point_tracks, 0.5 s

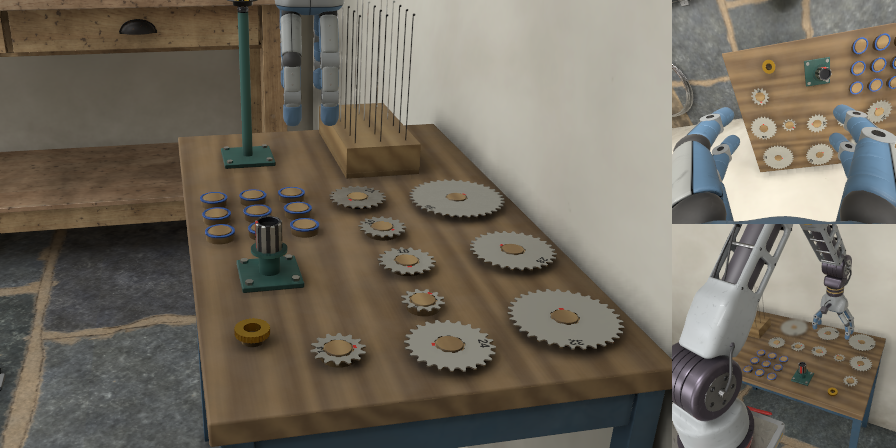R -30 -139 864, -2 91 42, -8 -42 90, 112, tips 18 -64 147, 18 64 147, -18 64 147, -18 -64 147. Base. Camera 519, 1 -91 -42
0: (307.0, -24.8, 0.813)
1: (310.2, 110.6, 0.804)
2: (304.1, 76.0, 0.923)
3: (0.018, -0.064, 0.147)
4: (0.018, 0.064, 0.147)
5: (-0.018, 0.064, 0.147)
6: (-0.018, -0.064, 0.147)
base: (0.000, 0.000, 0.000)

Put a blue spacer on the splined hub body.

0: (296.3, -30.9, 0.851)
1: (285.3, 93.7, 0.857)
2: (307.5, 70.6, 0.946)
3: (0.018, -0.051, 0.147)
4: (0.018, 0.043, 0.147)
5: (-0.018, 0.043, 0.147)
6: (-0.018, -0.043, 0.147)
